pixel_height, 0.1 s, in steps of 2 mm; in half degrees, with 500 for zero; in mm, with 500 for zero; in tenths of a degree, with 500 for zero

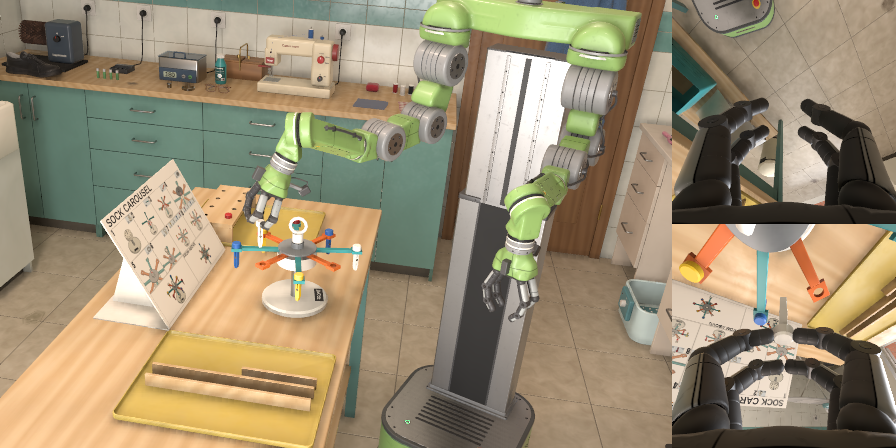R -151 712 1489, -41 91 -11, 28 1 -96, 16, tips 19 -16 131, 18 16 130, -18 8 127, -18 -8 127. L 437 807 1323, 0 100 0, 69 0 -72, 35, tips 18 26 147, 18 -25 147, -18 -26 147, -18 26 147. Base. Camera 1809, 3 43 90, 100 -7 0

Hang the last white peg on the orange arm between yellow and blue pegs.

R254231546499495501485t500504497i500493497m500502501r500498501 L506307501500500500500i500500500m500500500r500500500 B500500500
